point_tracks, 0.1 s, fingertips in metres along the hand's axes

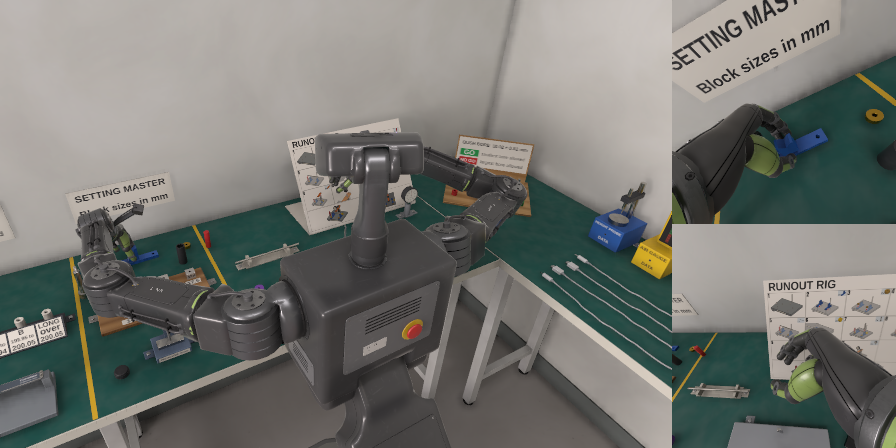R 4 -114 1361, -63 72 28, -27 -55 79, 32, tips 15 23 124, 24 70 126, 6 70 125, -10 40 66, -21 39 60. L -587 84 1348, 20 72 66, 52 49 -70, 26, tips 15 -27 124, 24 -68 125, 6 -66 126, -10 -40 66, -21 -39 60. Base. Camera 882, 2 -82 -57
0: (363.4, 152.1, 1.327)
1: (339.0, 188.1, 1.340)
2: (334.0, 179.5, 1.381)
3 thumb: (0.015, 0.023, 0.124)
4 index: (0.024, 0.070, 0.126)
5 middle: (0.006, 0.070, 0.125)
6 ring: (-0.010, 0.040, 0.066)
7 little: (-0.021, 0.039, 0.060)
10: (108.8, 221.8, 1.269)
11: (132.3, 256.4, 1.332)
12: (128.9, 247.9, 1.364)
13 thumb: (0.015, -0.027, 0.124)
14 index: (0.024, -0.068, 0.125)
15 middle: (0.006, -0.066, 0.126)
16 ring: (-0.010, -0.040, 0.066)
17 little: (-0.021, -0.039, 0.060)
base: (0.000, 0.000, 0.000)

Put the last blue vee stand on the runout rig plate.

0: (363.4, 152.1, 1.327)
1: (339.0, 188.1, 1.340)
2: (334.1, 179.5, 1.381)
4 index: (0.023, 0.070, 0.125)
6 ring: (-0.010, 0.040, 0.065)
7 little: (-0.022, 0.039, 0.059)
10: (108.9, 221.8, 1.269)
11: (132.1, 255.7, 1.335)
12: (129.2, 248.6, 1.361)
13 thumb: (0.015, -0.031, 0.124)
14 index: (0.024, -0.064, 0.125)
15 middle: (0.006, -0.061, 0.126)
